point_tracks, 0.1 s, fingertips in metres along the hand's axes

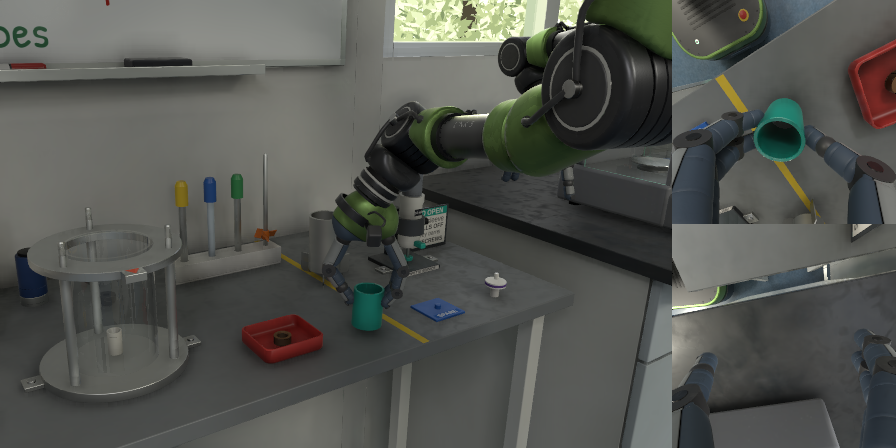R 379 -79 1236, -3 95 30, -49 -28 83, 126, tips 0 -75 146, 12 74 147, -12 74 147. L 43 101 942, 3 95 31, -100 3 -1, 33, tips 0 24 143, 12 -26 146, -12 -27 146. Base. Camera 436, 3 -95 -31
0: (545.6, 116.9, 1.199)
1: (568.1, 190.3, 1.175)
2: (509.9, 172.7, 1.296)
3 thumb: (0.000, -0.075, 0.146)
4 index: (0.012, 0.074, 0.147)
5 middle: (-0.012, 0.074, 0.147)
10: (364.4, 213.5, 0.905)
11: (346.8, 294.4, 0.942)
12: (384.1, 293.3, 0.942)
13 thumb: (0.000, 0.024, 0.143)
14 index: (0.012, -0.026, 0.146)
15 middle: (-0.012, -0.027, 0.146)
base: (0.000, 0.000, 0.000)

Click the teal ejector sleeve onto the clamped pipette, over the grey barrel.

0: (545.7, 116.8, 1.199)
1: (568.2, 190.2, 1.175)
2: (510.0, 172.7, 1.296)
10: (365.9, 180.7, 0.891)
11: (353.2, 264.0, 0.927)
12: (380.7, 263.1, 0.928)
13 thumb: (0.000, -0.015, 0.121)
14 index: (0.012, 0.010, 0.130)
15 middle: (-0.012, 0.010, 0.130)
base: (0.000, 0.000, -0.001)
